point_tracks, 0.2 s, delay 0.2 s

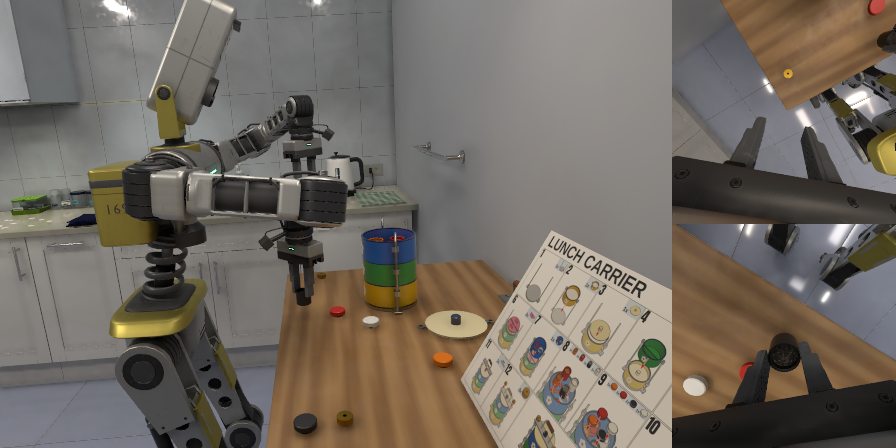R -79 155 1132, 6 97 23, -73 -12 68, 35. L -86 -118 1349, 6 97 24, -64 22 -74, 43. Base. Camera 481, -6 -97 -24
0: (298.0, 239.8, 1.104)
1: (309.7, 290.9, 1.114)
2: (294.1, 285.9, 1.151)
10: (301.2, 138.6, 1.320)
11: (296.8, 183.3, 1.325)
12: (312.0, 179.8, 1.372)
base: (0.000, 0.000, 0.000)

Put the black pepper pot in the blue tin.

0: (318.7, 195.8, 1.087)
1: (329.2, 247.6, 1.101)
2: (315.3, 244.8, 1.130)
10: (301.2, 138.6, 1.320)
11: (296.8, 183.3, 1.325)
12: (312.0, 179.8, 1.371)
